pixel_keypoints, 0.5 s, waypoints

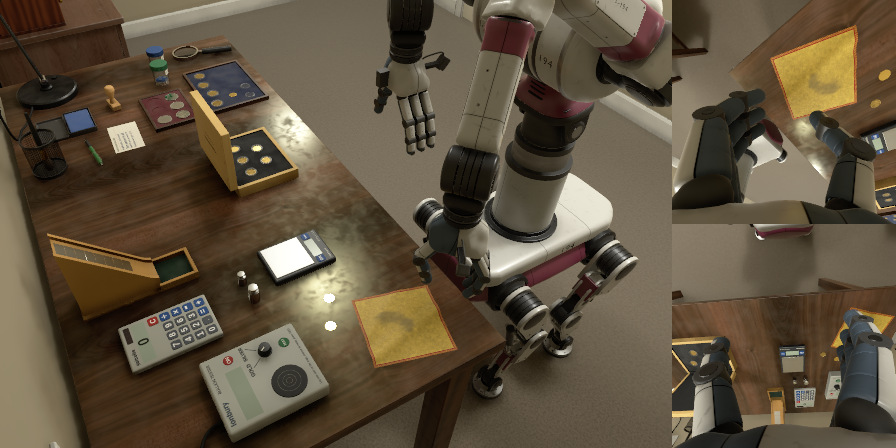R 126 -199 1124, 0 72 70, 49 61 -63, 126, tips 0 -75 145, 23 74 147, 0 74 147, -23 74 147. L 198 94 976, 2 72 70, -99 -10 13, 52, tips 0 40 145, 23 -30 147, 0 -30 147, -23 -30 147. Camera 889, 0 -72 -70

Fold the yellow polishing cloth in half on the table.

R567269500542324500583378500 L573544567554613553581606569t500484497i500507499m500507499r500507499
